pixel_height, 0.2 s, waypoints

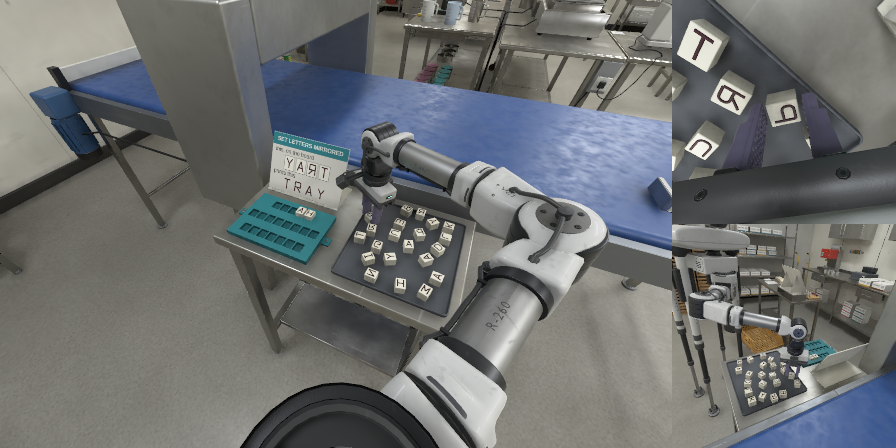R 94 531 550, 0 100 1, -50 -1 87, 33. Base. Head 2 46. Camera 559, 0 72 70, 100 0 0

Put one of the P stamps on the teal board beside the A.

R370214028500500500467 B500500500
